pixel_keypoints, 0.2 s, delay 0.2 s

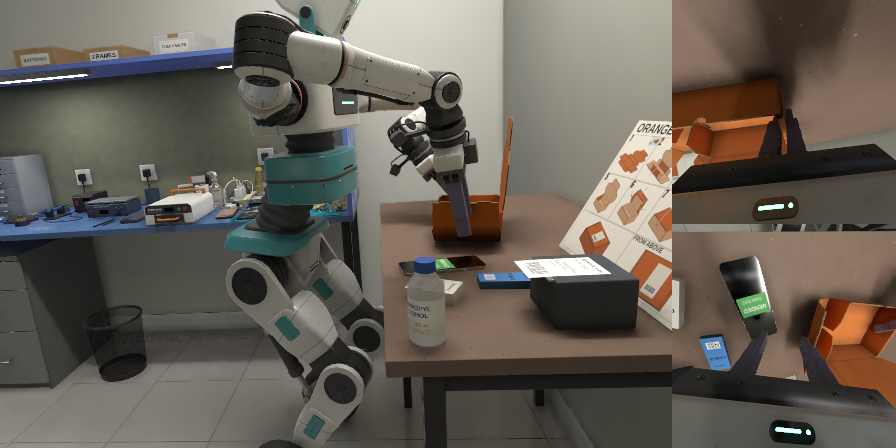R 249 -8 893, 30 84 46, 26 -54 80, 60. L 340 -43 1200, 64 76 -1, 30 -25 92, 8. Base. Camera 303, -8 -97 -23

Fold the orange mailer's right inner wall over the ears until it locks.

R608396570626486569628454561 L599422500629473497628476503 B500500500
